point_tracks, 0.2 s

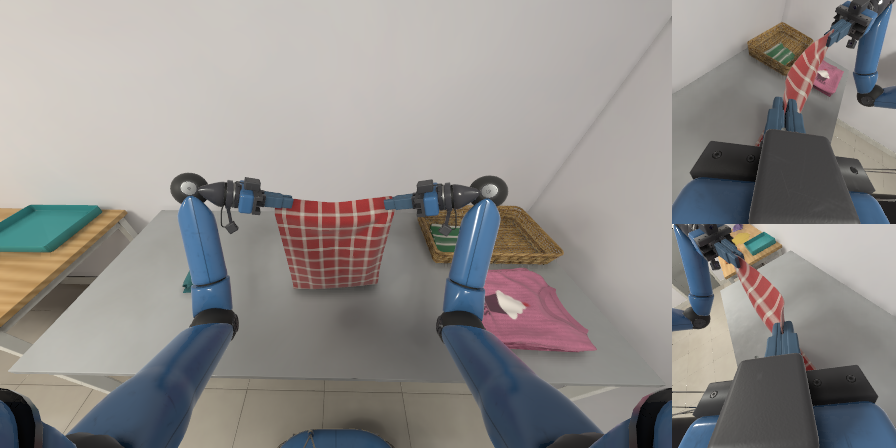R 146 -56 613, -88 7 48, 38 -53 76, 2. L -133 -61 612, 88 7 47, 36 53 -76, 6. Base. Head 0 42. Camera 1601, 0 -74 -67
0: (436.4, 197.1, 0.555)
1: (387.7, 204.3, 0.604)
2: (389.2, 200.6, 0.621)
10: (239.1, 194.8, 0.556)
11: (287.5, 202.8, 0.602)
12: (285.6, 198.4, 0.622)
base: (0.000, 0.000, 0.000)
head: (0.000, 0.734)

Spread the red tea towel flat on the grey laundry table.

0: (437.0, 207.4, 0.552)
1: (388.0, 213.4, 0.601)
2: (389.5, 209.8, 0.617)
10: (238.5, 205.0, 0.551)
11: (287.0, 211.7, 0.601)
12: (285.5, 208.0, 0.616)
head: (0.000, 0.736)
